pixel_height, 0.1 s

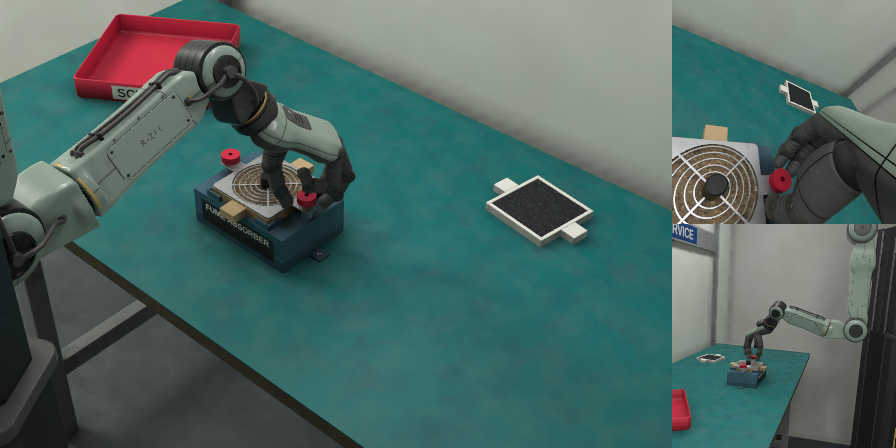R -36 892 1160, -1 100 1, 97 0 24, 33, tips 20 30 148, 31 82 150, 9 82 150, -14 48 80. Base. Camera 992, 1 63 78, 100 -1 0

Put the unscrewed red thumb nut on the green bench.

R304193101499531500499t500500500i501500500m500500500r500500499 B500500500
